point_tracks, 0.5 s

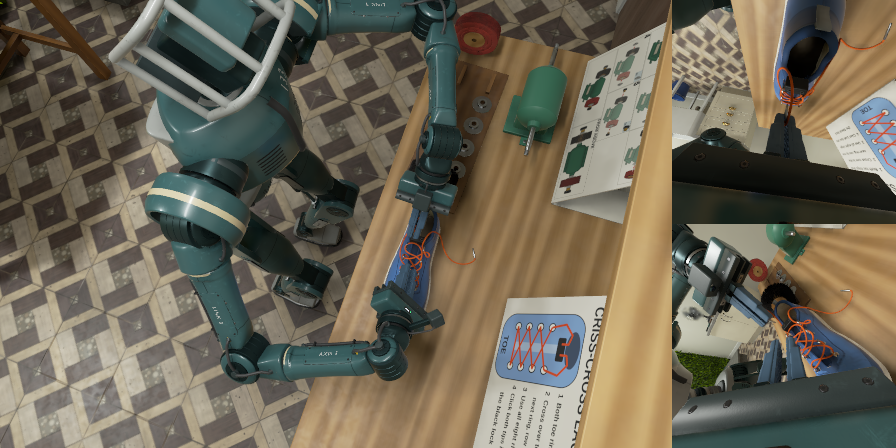R 148 100 1096, 27 -68 68, 69 63 36, 8. L 165 15 1122, -17 81 55, 92 33 -21, 3. Base. Camera 1252, -10 -32 -94
0: (395.9, 318.3, 1.014)
1: (402.6, 267.5, 1.091)
2: (411.5, 275.7, 1.101)
10: (428.7, 181.3, 1.055)
11: (418.7, 232.0, 1.119)
12: (408.4, 228.4, 1.124)
base: (0.000, 0.000, 0.000)

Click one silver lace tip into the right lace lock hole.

0: (396.3, 320.1, 1.029)
1: (402.8, 269.6, 1.106)
2: (411.6, 278.0, 1.116)
10: (428.2, 183.6, 1.068)
11: (417.7, 233.5, 1.132)
12: (408.8, 230.3, 1.136)
